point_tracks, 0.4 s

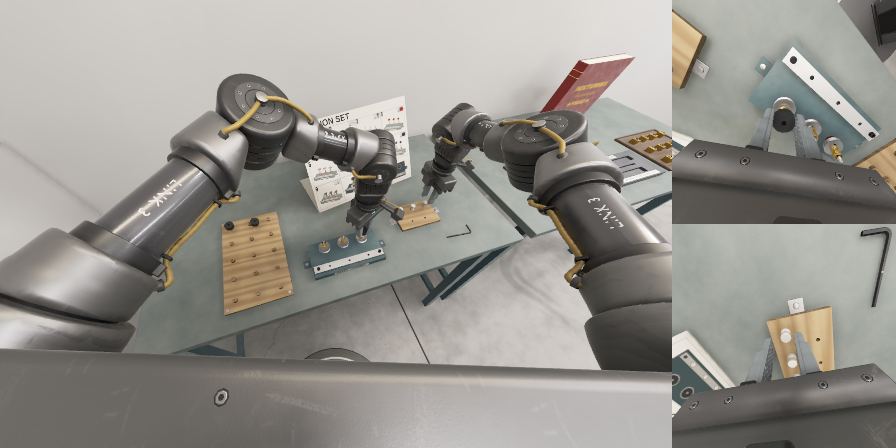R 327 -96 794, 0 59 81, 30 77 -56, 29. L 83 18 686, 0 58 81, -71 57 -41, 28. Base. Camera 644, 0 -59 -81
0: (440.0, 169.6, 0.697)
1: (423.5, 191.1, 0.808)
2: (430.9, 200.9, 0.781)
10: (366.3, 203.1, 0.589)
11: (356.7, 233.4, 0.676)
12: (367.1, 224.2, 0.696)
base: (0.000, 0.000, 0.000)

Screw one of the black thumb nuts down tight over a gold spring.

0: (440.1, 169.5, 0.697)
1: (423.6, 191.1, 0.808)
2: (430.9, 200.8, 0.780)
10: (366.1, 203.1, 0.589)
11: (358.6, 228.3, 0.688)
12: (365.1, 229.1, 0.686)
